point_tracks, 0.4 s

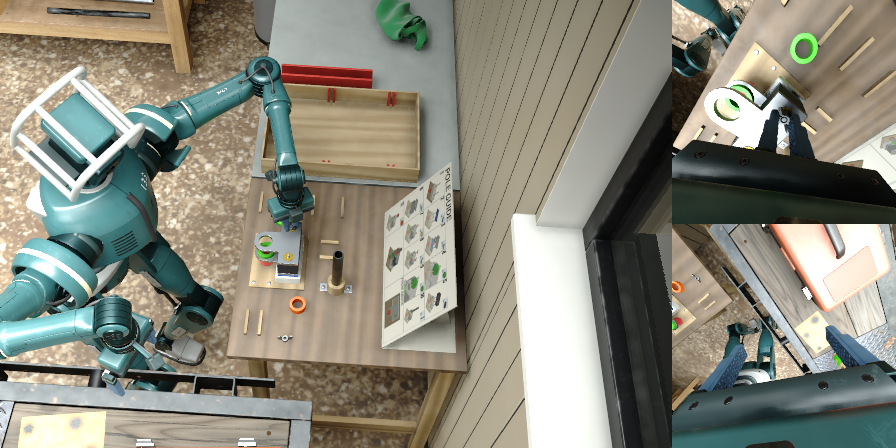R -397 277 1542, -4 54 84, -39 77 -51, 110. L -119 3 2071, -4 54 84, 91 -34 26, 15. Base. Camera 1871, 4 -54 -84
0: (122.2, 337.8, 1.441)
1: (150.9, 335.5, 1.575)
2: (116.3, 391.9, 1.509)
10: (289.7, 198.3, 1.970)
11: (296.2, 221.8, 2.075)
12: (284.1, 226.2, 2.066)
base: (0.000, 0.000, 0.000)

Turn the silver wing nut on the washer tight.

0: (122.2, 337.7, 1.441)
1: (150.9, 335.4, 1.575)
2: (116.3, 391.7, 1.509)
10: (289.6, 198.0, 1.971)
11: (295.0, 225.0, 2.070)
12: (285.7, 222.2, 2.074)
